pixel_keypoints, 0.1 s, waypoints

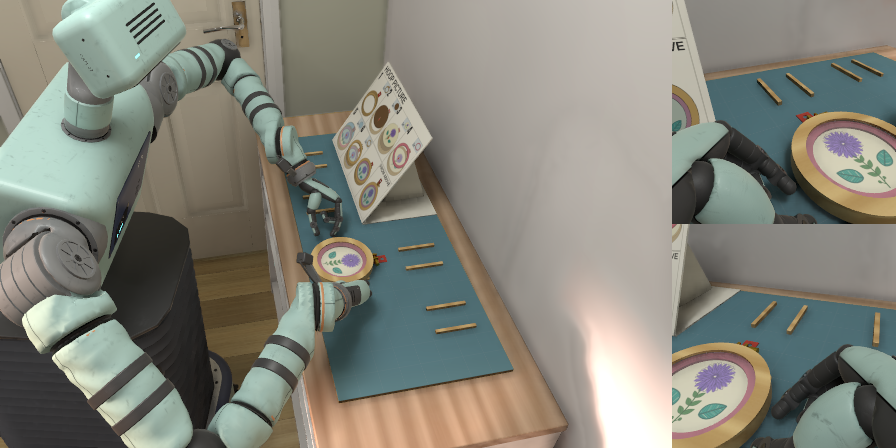R 15 122 1127, -25 7 96, 96 -6 26, 10, tips 13 24 105, 13 55 105, 5 37 63. L -23 15 1242, -5 100 -4, -99 -5 -14, 10, tips 12 -23 104, 13 -56 105, 5 -37 62. Base. Camera 884, 1 -73 -68

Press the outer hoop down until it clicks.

R525589474493587474521583479t500481500i500519500m500500500 L491410495475495494501497497t500519500i500481500m500500499 B500500500
